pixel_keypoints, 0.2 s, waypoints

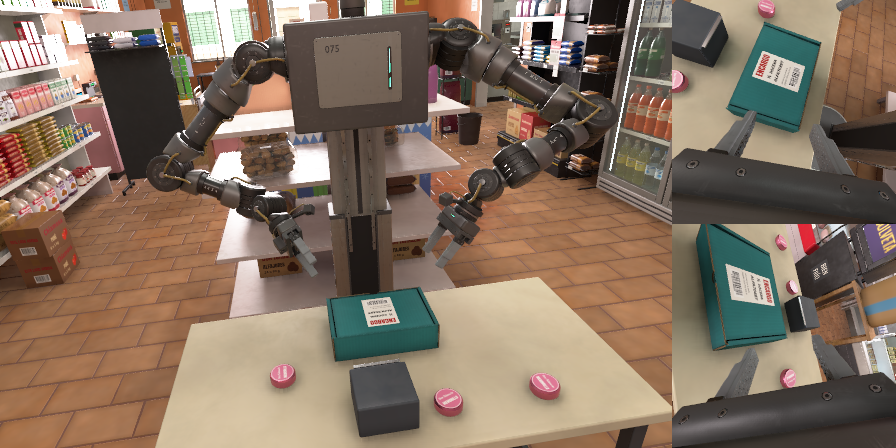R -61 106 1093, 58 71 -40, -1 -49 -87, 70. L 244 77 1081, -54 81 24, -20 -40 89, 70. Base. Camera 736, -8 -90 -42

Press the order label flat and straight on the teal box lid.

done
